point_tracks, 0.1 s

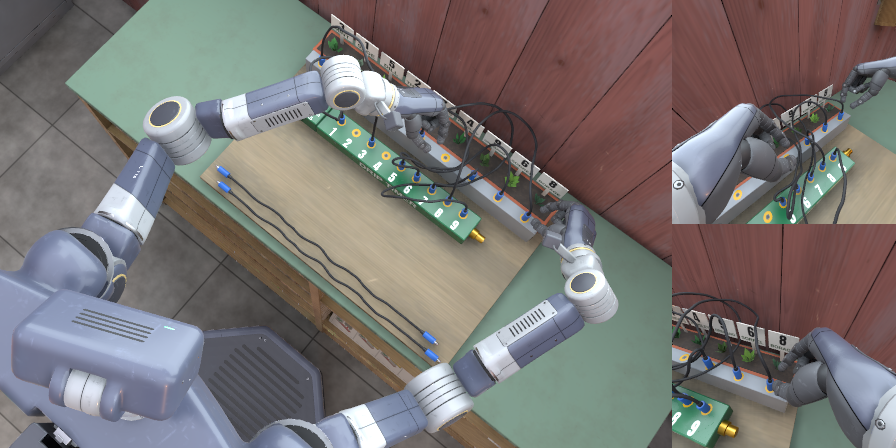R 390 -15 1281, -39 -17 90, 63 -77 13, 6, tips 13 32 124, 15 61 126, 6 44 74, -10 40 65, -22 39 59. L 179 -151 1244, 31 62 72, -85 52 -8, 5, tips 15 -33 124, 15 -61 125, 6 -44 75, -10 -41 66, -22 -39 60. Base. Camera 1363, 1 -28 -96
0: (587.1, 226.0, 1.172)
1: (536.8, 220.2, 1.279)
2: (544.8, 209.8, 1.282)
3: (0.013, 0.032, 0.124)
4: (0.015, 0.061, 0.126)
5: (0.006, 0.044, 0.074)
6: (-0.010, 0.040, 0.065)
7: (-0.022, 0.039, 0.059)
10: (417.6, 91.6, 1.158)
11: (426.5, 144.5, 1.243)
12: (437.7, 137.7, 1.245)
13: (0.015, -0.033, 0.124)
14: (0.015, -0.061, 0.125)
15: (0.006, -0.044, 0.075)
16: (-0.010, -0.041, 0.066)
17: (-0.022, -0.039, 0.060)
base: (0.000, 0.000, 0.000)

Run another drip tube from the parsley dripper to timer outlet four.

0: (607.1, 229.8, 1.130)
1: (554.0, 224.6, 1.237)
2: (562.1, 214.1, 1.241)
3: (0.015, 0.032, 0.125)
4: (0.015, 0.060, 0.126)
7: (-0.021, 0.039, 0.059)
10: (414.4, 69.9, 1.118)
11: (420.2, 123.6, 1.209)
12: (431.5, 116.7, 1.212)
14: (0.015, -0.061, 0.126)
15: (0.006, -0.044, 0.074)
16: (-0.010, -0.041, 0.065)
17: (-0.021, -0.039, 0.060)
